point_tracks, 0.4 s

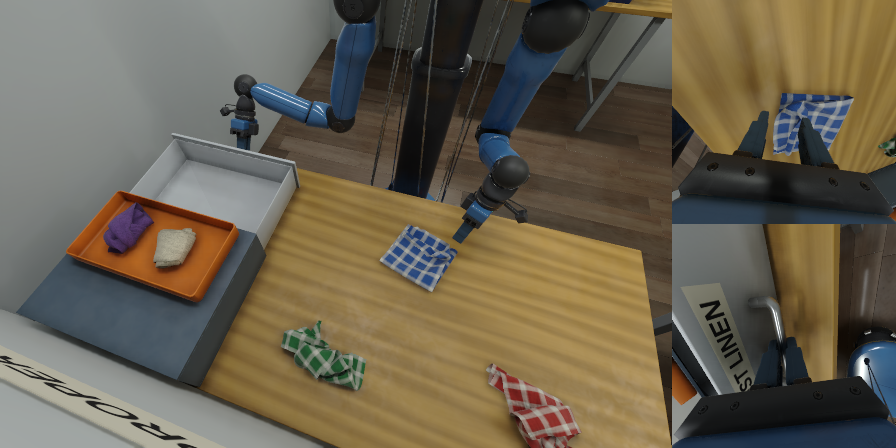R -324 -240 1154, -15 90 40, 28 -35 89, 12. L 354 24 921, -21 64 74, -63 49 -60, 43. Base. Camera 885, -4 -54 -84
0: (243.7, 118.8, 1.105)
1: (239.8, 155.0, 1.139)
2: (244.6, 153.5, 1.168)
10: (485.1, 202.0, 0.833)
11: (457.2, 237.5, 0.902)
12: (466.2, 226.2, 0.940)
base: (0.000, 0.000, 0.000)

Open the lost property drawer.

0: (244.4, 117.3, 1.111)
1: (241.5, 153.0, 1.150)
2: (244.6, 152.1, 1.168)
10: (484.7, 201.8, 0.833)
11: (456.9, 237.4, 0.902)
12: (465.9, 226.1, 0.940)
